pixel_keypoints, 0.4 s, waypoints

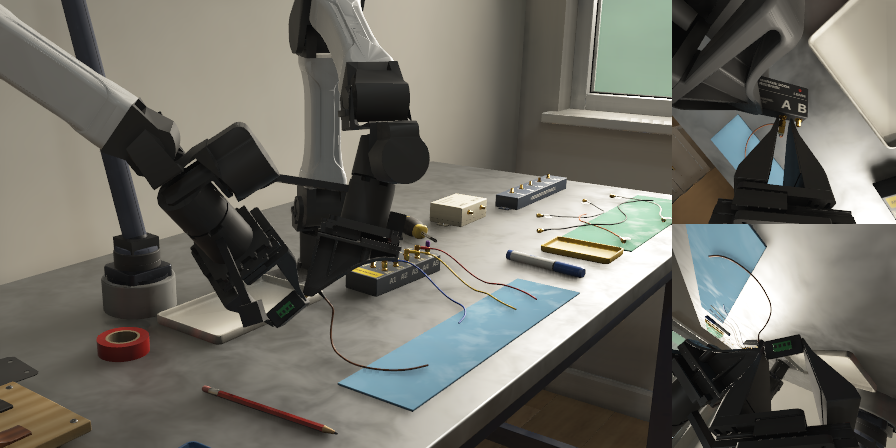R -61 96 952, 41 57 71, -79 62 -3, 45. L -32 75 992, -24 97 0, -2 0 100, 13. Camera 417, 0 -96 -27

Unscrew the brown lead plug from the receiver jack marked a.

R395538500465599500428642500 L510473552481604495468582507
